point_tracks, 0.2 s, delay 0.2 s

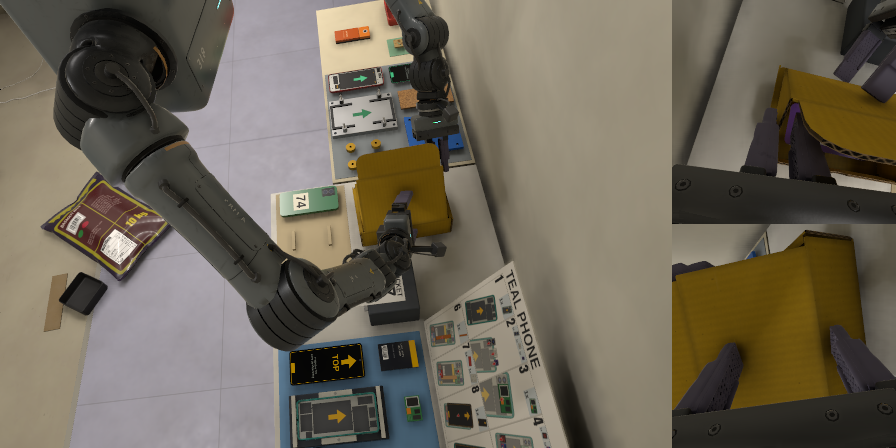R 165 -22 1145, 31 -46 83, 17 89 43, 86. L 237 -132 1153, 17 92 35, -98 18 0, 16. Base. Camera 1868, -13 -51 -85
0: (396.4, 239.1, 1.045)
1: (404.8, 192.1, 1.122)
2: (410.0, 233.7, 1.168)
10: (432.5, 113.7, 1.111)
11: (430.4, 167.2, 1.153)
12: (445.8, 164.3, 1.153)
base: (0.000, 0.000, 0.000)

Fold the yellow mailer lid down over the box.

0: (396.3, 238.9, 1.046)
1: (404.7, 192.1, 1.123)
2: (410.0, 233.7, 1.168)
10: (418.5, 80.7, 1.081)
11: (415.3, 137.0, 1.128)
12: (435.1, 130.2, 1.141)
